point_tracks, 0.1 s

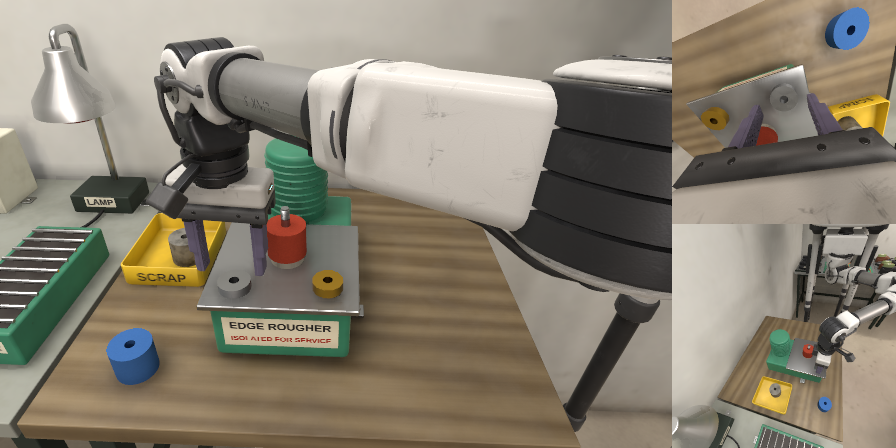R -129 46 541, -2 83 55, -99 -7 8, 62. Base. Camera 480, 2 -83 -55
0: (217.5, 173.1, 0.475)
1: (262.9, 263.0, 0.537)
2: (198.0, 257.6, 0.544)
base: (0.000, 0.000, 0.000)

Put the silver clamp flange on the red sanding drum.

0: (219.2, 185.7, 0.483)
1: (262.2, 272.6, 0.546)
2: (201.4, 267.4, 0.552)
